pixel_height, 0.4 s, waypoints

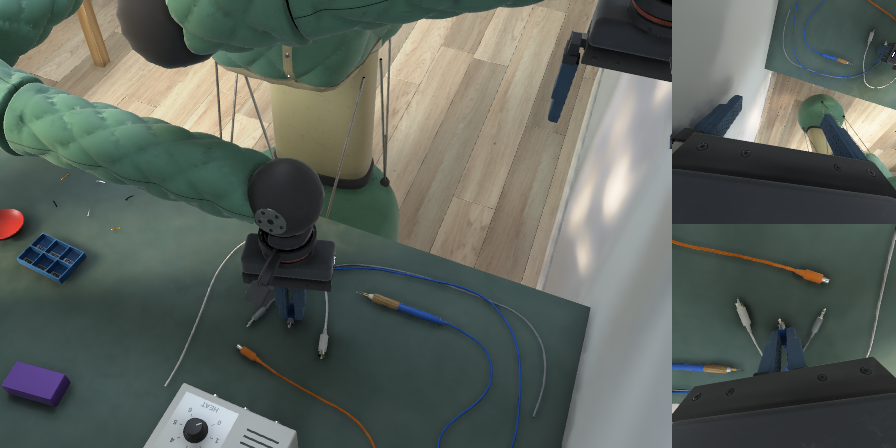R -57 753 459, -1 100 -9, -99 0 12, 10. L 287 444 493, 0 100 0, -94 0 33, 110. Camera 779, 0 78 63, 100 0 0

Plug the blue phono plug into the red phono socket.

R289298096500509500490 L616119335500500500500
